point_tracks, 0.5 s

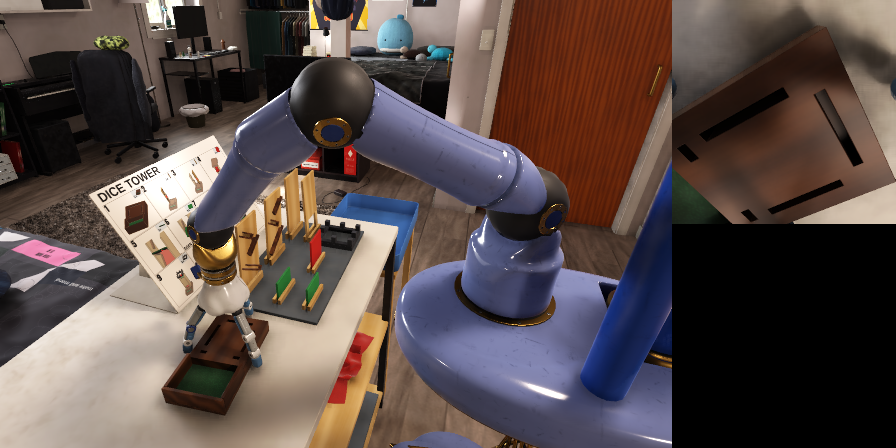R -205 222 779, 1 87 49, 96 -15 25, 142, tips 0 -81 147, 70 41 147, -71 41 147. Base. Camera 594, 0 -87 -49
0: (221.5, 287.9, 0.720)
1: (187.0, 345.6, 0.759)
2: (271.7, 327.6, 0.799)
3: (0.000, -0.081, 0.147)
4: (0.070, 0.041, 0.147)
5: (-0.071, 0.041, 0.147)
base: (0.000, 0.000, 0.000)

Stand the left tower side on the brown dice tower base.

0: (220.5, 265.4, 0.704)
1: (194.5, 323.8, 0.746)
2: (263.4, 310.0, 0.778)
3: (0.000, -0.064, 0.147)
4: (0.052, 0.030, 0.147)
5: (-0.053, 0.031, 0.147)
